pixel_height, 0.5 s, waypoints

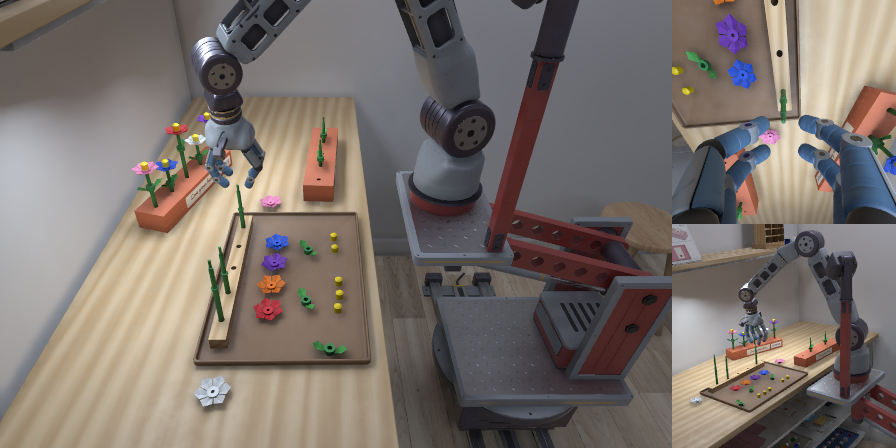R -203 507 834, 1 98 18, -100 0 5, 32, tips 18 -23 147, 18 24 147, -18 24 146, -18 -24 146. Base. Camera 658, 1 60 80, 100 -1 0

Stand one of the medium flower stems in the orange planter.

R239186123500499499483t500509500i500491500m500491500r500509500 B500500500
